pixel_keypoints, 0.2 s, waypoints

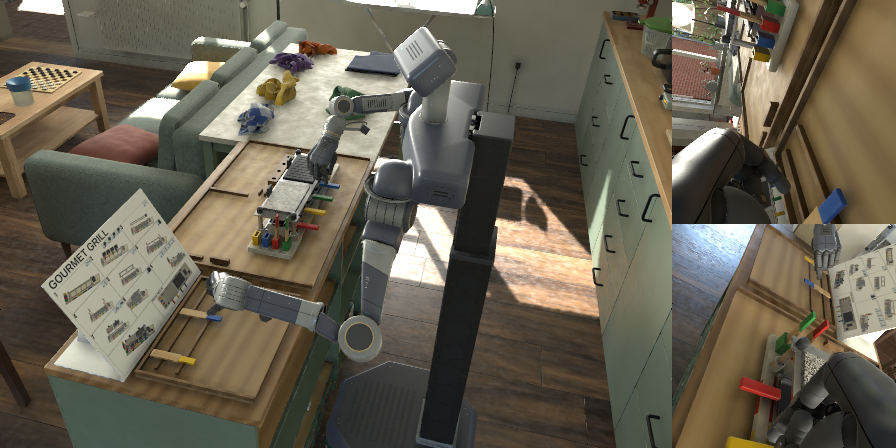R -35 -134 1912, -2 82 58, -51 49 -71, 0, tips 21 44 80, 18 45 123, 6 43 75, -10 40 66, -23 39 59. L -315 208 1571, -58 56 59, -19 62 -76, 19, tips 15 -23 124, 15 -71 126, 6 -43 74, -10 -40 66, -21 -39 59. Base. Camera 1154, 3 -82 -58

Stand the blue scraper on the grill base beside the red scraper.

R489385500t501500499i499503501m500500500r500500500l500501500 L406592501376629498383610501t500500500i500501500m500500500r500500500l499500499 B500500500
